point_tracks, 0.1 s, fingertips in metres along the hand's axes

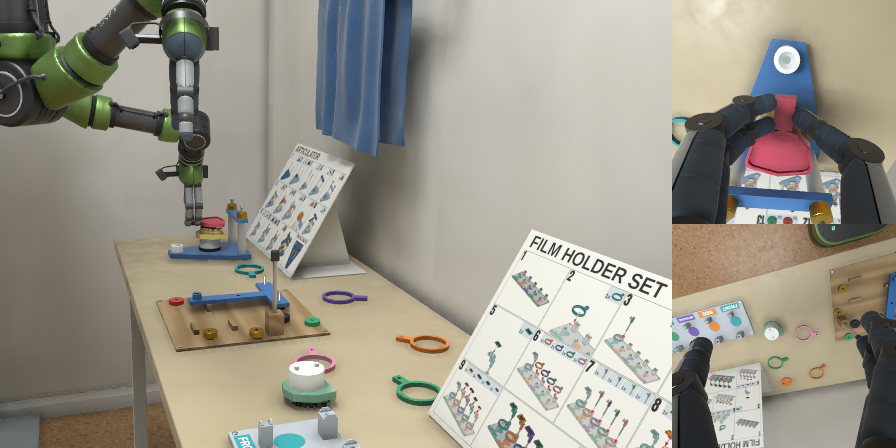R -209 -138 1006, -3 97 22, -21 -22 95, 126, tips 0 -75 146, 12 74 147, -12 74 147. L -360 -14 1813, -2 98 21, -35 -20 91, 13, tips 0 16 145, 12 -14 147, -12 -14 147. Base. Camera 481, 3 -98 -22
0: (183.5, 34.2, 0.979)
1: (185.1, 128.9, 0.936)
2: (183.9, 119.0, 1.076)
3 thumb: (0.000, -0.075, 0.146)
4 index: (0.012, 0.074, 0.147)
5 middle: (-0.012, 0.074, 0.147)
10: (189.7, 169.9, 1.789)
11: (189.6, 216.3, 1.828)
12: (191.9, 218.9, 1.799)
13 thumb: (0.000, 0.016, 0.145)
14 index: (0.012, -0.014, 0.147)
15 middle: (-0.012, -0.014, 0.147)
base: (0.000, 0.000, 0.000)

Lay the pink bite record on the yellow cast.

0: (183.7, 34.2, 0.980)
1: (185.3, 128.8, 0.937)
2: (184.1, 119.0, 1.076)
10: (189.8, 170.5, 1.789)
11: (190.3, 217.5, 1.822)
12: (191.7, 219.0, 1.804)
13 thumb: (0.000, 0.004, 0.140)
14 index: (0.012, -0.004, 0.143)
15 middle: (-0.012, -0.004, 0.143)
